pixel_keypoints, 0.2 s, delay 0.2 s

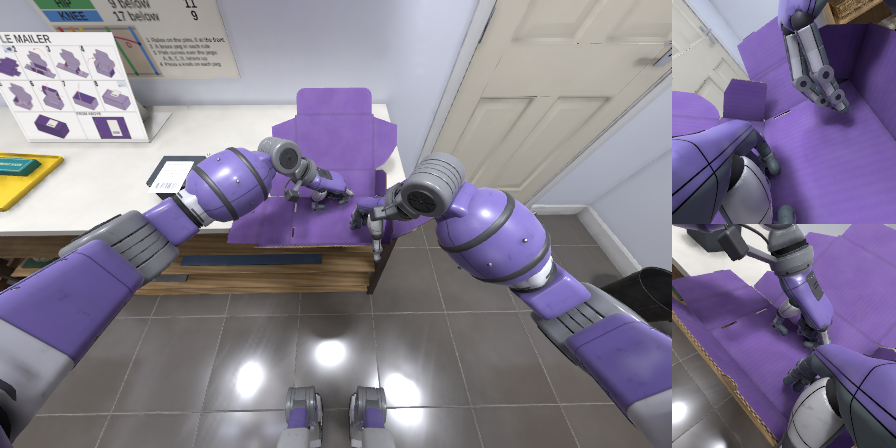R 66 35 508, -9 77 63, -38 -61 70, 94, tips 15 -8 124, 21 101 125, 4 101 125, -12 102 121. L -12 -47 628, -1 55 83, -95 26 -18, 22, tips 16 -21 105, 17 -71 106, 6 -44 72, -10 -40 65. Base. Head 0 56. Camera 491, 0 -56 -83

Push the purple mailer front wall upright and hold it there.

R535441576539532552515488560t500500500i500500500m500500500r500500500 L493434521486483515503476517t500501501i499497502m500500499r500500499
